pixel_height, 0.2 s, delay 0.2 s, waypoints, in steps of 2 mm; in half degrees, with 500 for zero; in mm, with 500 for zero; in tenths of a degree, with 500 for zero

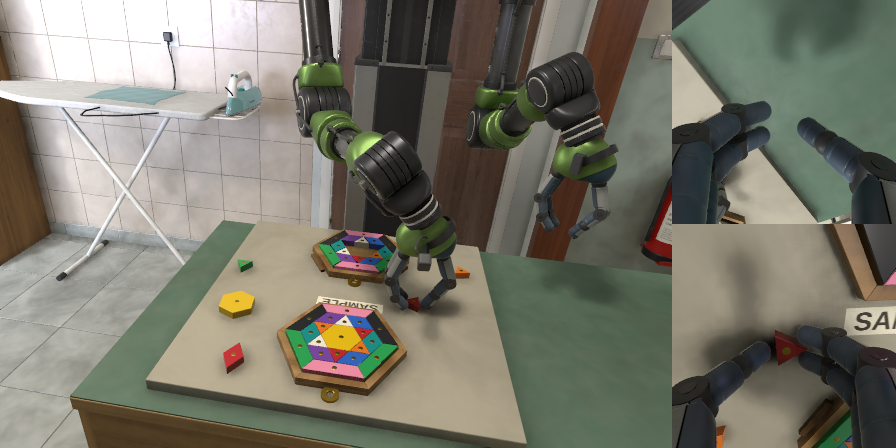R 155 439 612, 0 100 1, -99 0 11, 21, tips 0 -20 145, 12 19 147, -12 19 147. L 405 329 689, 0 100 0, 72 1 -70, 21, tips 0 20 145, 12 -19 147, -12 -18 147. Base. Camera 1307, 2 45 89, 100 -5 0

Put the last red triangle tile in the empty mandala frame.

R414298433500500500498t500503500i500497500m500497500 L563224489500500500501t500500500i500499500m500500500 B500500500
